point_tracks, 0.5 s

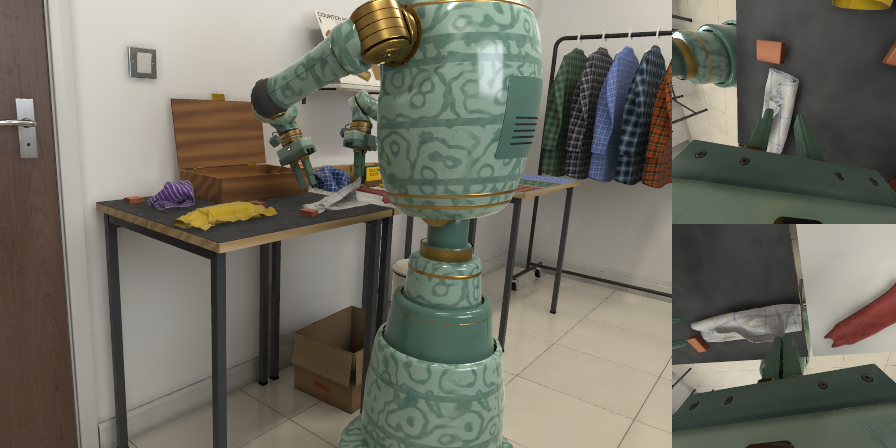R 71 -159 1616, -5 100 0, 65 4 76, 2. L -82 -117 1503, 35 94 0, -68 25 69, 30. Base. Camera 1094, 4 -97 -22
0: (359.9, 132.8, 1.616)
1: (355.7, 171.2, 1.607)
2: (360.0, 172.0, 1.624)
10: (292.1, 143.0, 1.502)
11: (301.0, 184.8, 1.520)
12: (312.3, 179.5, 1.485)
base: (0.000, 0.000, 0.000)

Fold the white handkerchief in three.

0: (359.9, 132.8, 1.616)
1: (355.5, 171.2, 1.607)
2: (360.1, 172.0, 1.624)
10: (298.5, 145.5, 1.511)
11: (307.9, 186.7, 1.530)
12: (318.3, 182.1, 1.498)
